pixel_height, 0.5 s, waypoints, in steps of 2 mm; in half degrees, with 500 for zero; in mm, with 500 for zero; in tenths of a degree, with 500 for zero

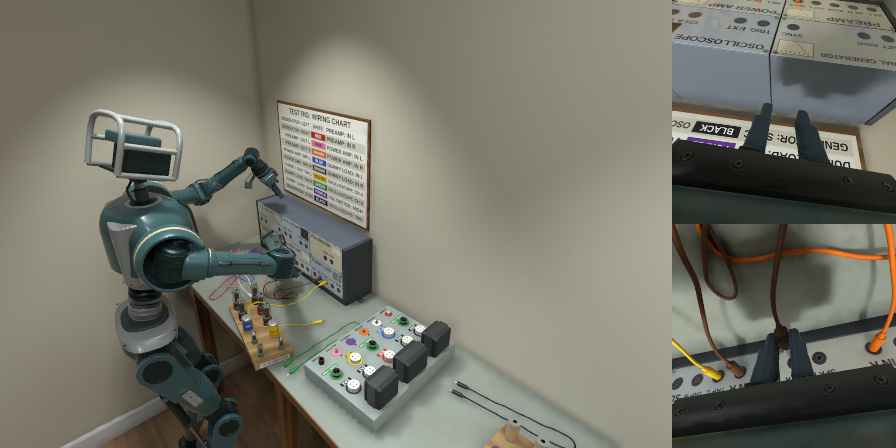R -189 916 1403, 33 91 26, -63 1 77, 14. L -258 651 1617, 43 87 25, -52 1 85, 29. Base. Camera 1779, -1 44 90, 100 2 0

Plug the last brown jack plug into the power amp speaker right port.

R295272431501499500486 L278193564
